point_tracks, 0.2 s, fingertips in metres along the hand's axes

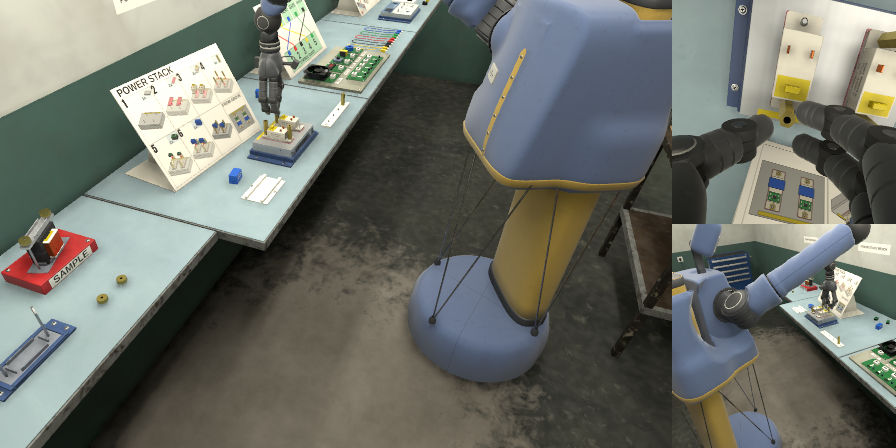R -196 -373 1478, -2 77 63, -21 62 -76, 16, tips 0 -20 177, 15 19 178, -15 18 178. Base. Camera 1579, 3 -77 -63
0: (270.7, 68.2, 1.402)
1: (275.1, 103.0, 1.492)
2: (271.6, 107.9, 1.464)
3 thumb: (0.000, -0.020, 0.177)
4 index: (0.015, 0.019, 0.178)
5 middle: (-0.015, 0.018, 0.178)
base: (0.000, 0.000, 0.000)

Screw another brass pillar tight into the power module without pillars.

0: (270.5, 68.5, 1.400)
1: (272.1, 103.4, 1.489)
2: (273.8, 108.3, 1.462)
3 thumb: (0.000, -0.021, 0.177)
5 middle: (-0.015, 0.019, 0.178)
